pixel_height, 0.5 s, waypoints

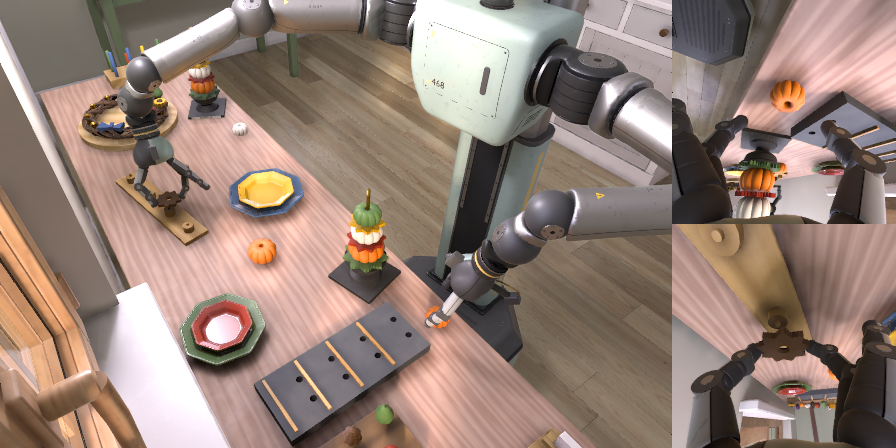R -416 767 926, 19 91 -38, 89 0 45, 50, tips 0 -35 145, 23 90 139, 0 32 146, -23 92 138. L 201 777 610, -38 91 19, -45 0 -90, 86, tips 0 53 145, 23 -103 129, 0 -50 147, -23 -102 129. Base. Camera 839, -1 68 73, 100 1 0

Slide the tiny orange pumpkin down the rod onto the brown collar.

R195183137500497500485t500509498i500493504m500486497r500494504 L440300062500500500501t500500500i500500500m500500500r500500500 B500500500
